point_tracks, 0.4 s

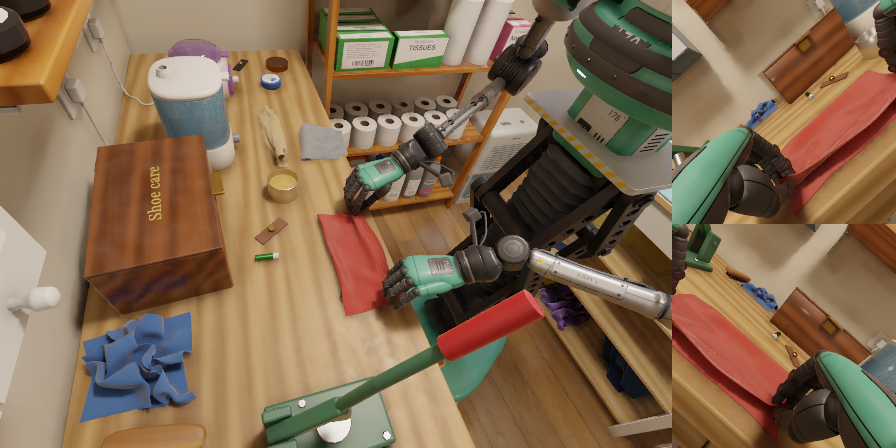R 51 -34 791, -42 69 60, -79 5 -61, 0, tips 14 41 123, 21 54 125, 3 54 125, -13 53 121, -28 56 109. L 114 129 667, -46 59 67, 88 23 41, 0, tips 15 -42 123, 22 -55 126, 4 -54 125, -12 -55 122, -28 -56 110. Base. Camera 614, 10 -62 -78
0: (382.6, 168.8, 0.719)
1: (360.1, 208.6, 0.797)
2: (353.7, 208.8, 0.785)
3: (0.014, 0.041, 0.123)
4: (0.021, 0.054, 0.125)
5: (0.003, 0.054, 0.125)
6: (-0.013, 0.053, 0.121)
7: (-0.028, 0.056, 0.109)
10: (432.0, 256.7, 0.587)
11: (396.6, 288.9, 0.671)
12: (388.4, 287.4, 0.663)
13: (0.015, -0.042, 0.123)
14: (0.022, -0.055, 0.126)
15: (0.004, -0.054, 0.125)
16: (-0.012, -0.055, 0.122)
17: (-0.028, -0.056, 0.110)
base: (0.000, 0.000, 0.000)

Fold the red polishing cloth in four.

0: (378.8, 168.0, 0.712)
1: (367.2, 206.7, 0.806)
2: (351.3, 209.2, 0.782)
3: (0.015, 0.028, 0.124)
4: (0.021, 0.065, 0.125)
5: (0.004, 0.064, 0.125)
6: (-0.013, 0.065, 0.122)
7: (-0.028, 0.066, 0.109)
10: (426.7, 255.2, 0.581)
11: (405.2, 288.8, 0.675)
12: (385.3, 287.2, 0.661)
13: (0.015, -0.029, 0.124)
14: (0.020, -0.064, 0.125)
15: (0.004, -0.064, 0.125)
16: (-0.012, -0.063, 0.122)
17: (-0.027, -0.064, 0.109)
